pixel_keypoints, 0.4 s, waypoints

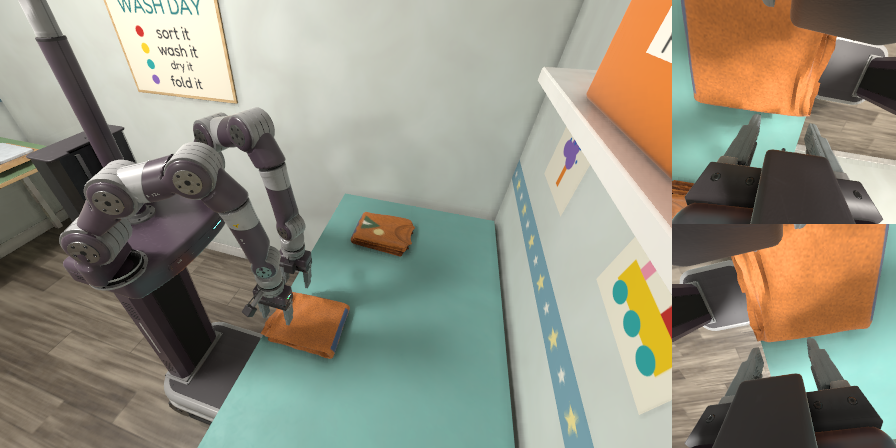R -170 266 901, 1 78 63, 95 19 -25, 64. L -126 181 1003, 0 78 62, -95 -19 24, 64. Base. Camera 1662, 0 -78 -63

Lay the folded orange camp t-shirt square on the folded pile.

R482618471469650475499663472 L499563472486597475513608472 B500500500
